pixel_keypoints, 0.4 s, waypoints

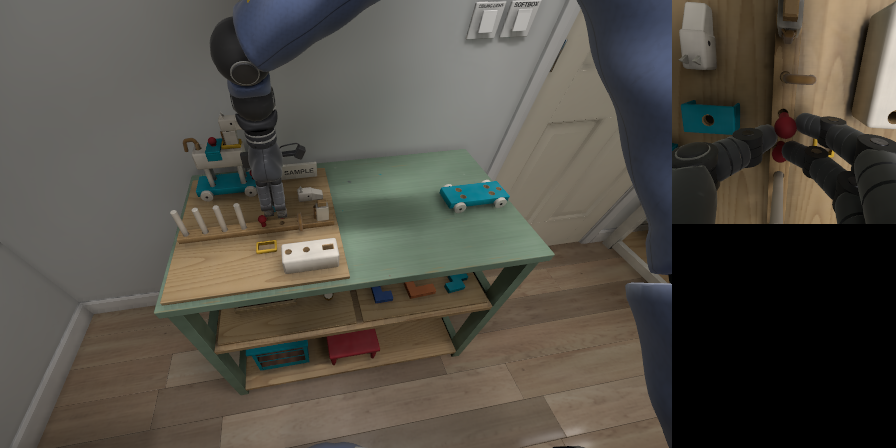R -148 -46 719, 0 68 73, 17 72 -67, 10, tips 0 -18 176, 15 20 178, -15 9 177. Camera 589, 0 -68 -73

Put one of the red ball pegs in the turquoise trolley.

R466397447469458451470467457t500502499i500496499m500500500
